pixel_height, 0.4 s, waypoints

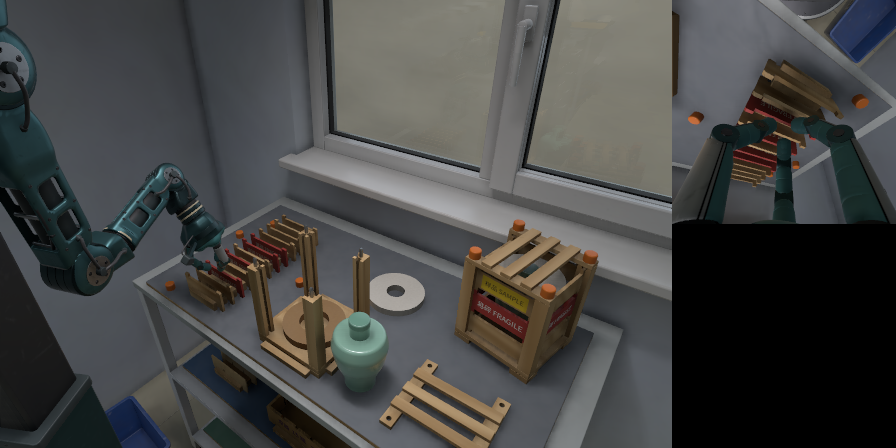R -322 655 880, 3 97 24, -80 -12 59, 21, tips 0 -19 153, 16 9 152, -16 9 153. Base. Camera 775, -2 53 85, 100 4 0

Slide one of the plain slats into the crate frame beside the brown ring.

R201272097473445497501t500500500i500500500m500500500
